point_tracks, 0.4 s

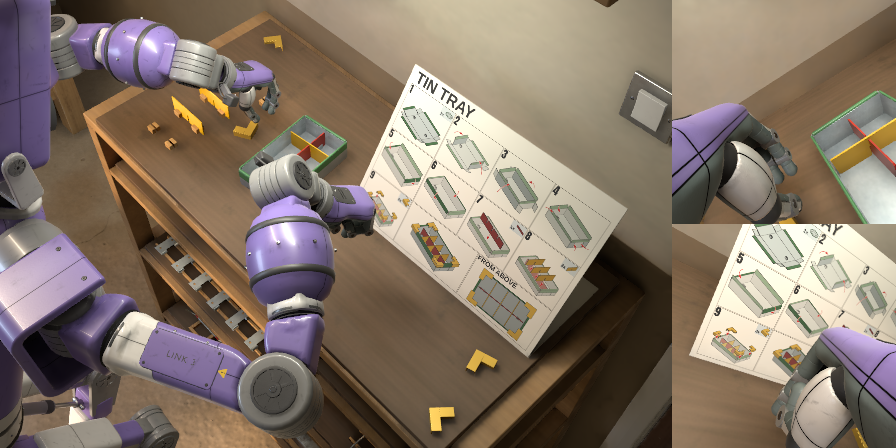R 15 14 1279, 1 60 80, 91 -34 25, 0, tips 21 44 80, 17 48 124, 6 44 74, -10 40 66. L -142 -215 1518, 8 57 82, -67 64 -37, 18, tips 15 -30 124, 24 -63 125, 7 -64 125, -10 -40 66. Base. Camera 1184, -1 -60 -80
0: (344.9, 184.8, 1.183)
1: (339.0, 234.1, 1.277)
2: (350.2, 229.8, 1.282)
3: (0.021, 0.044, 0.080)
4: (0.017, 0.048, 0.124)
5: (0.006, 0.044, 0.074)
6: (-0.010, 0.040, 0.066)
10: (250.4, 64.7, 1.419)
11: (253.9, 116.3, 1.511)
12: (267.9, 104.8, 1.525)
13: (0.015, -0.030, 0.124)
14: (0.024, -0.063, 0.125)
15: (0.007, -0.064, 0.125)
16: (-0.010, -0.040, 0.066)
base: (0.000, 0.000, 0.000)

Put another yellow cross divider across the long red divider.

0: (344.9, 185.0, 1.183)
1: (339.0, 234.3, 1.277)
2: (350.2, 230.0, 1.282)
3: (0.022, 0.044, 0.081)
4: (0.017, 0.047, 0.124)
5: (0.006, 0.043, 0.074)
10: (201.3, 53.0, 1.447)
11: (206.6, 104.1, 1.539)
12: (221.1, 93.3, 1.553)
13: (0.015, -0.031, 0.124)
